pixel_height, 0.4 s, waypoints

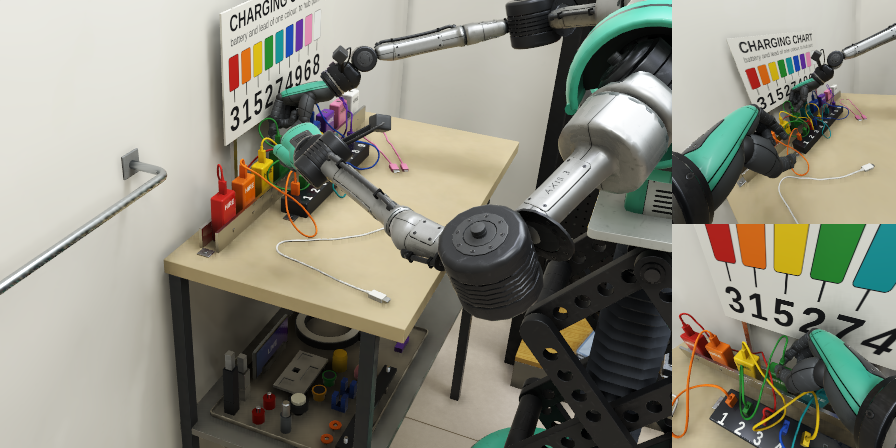R -78 638 1437, -25 83 -49, -94 -9 33, 0, tips 20 46 121, 15 66 126, 7 45 63, -10 44 56, -22 42 51. L -6 570 1178, 18 80 57, 51 42 -75, 14, tips 15 -26 124, 15 -68 125, 7 -43 74, -10 -40 66, -22 -39 59. Base. Camera 744, 2 50 87, 100 -4 0

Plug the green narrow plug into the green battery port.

R283139106500501499500t496497500i503484495m499500505r500498504l501498504 L318166175500500500499t500500500i500500500m500500499r500499499l501499500 B500499500
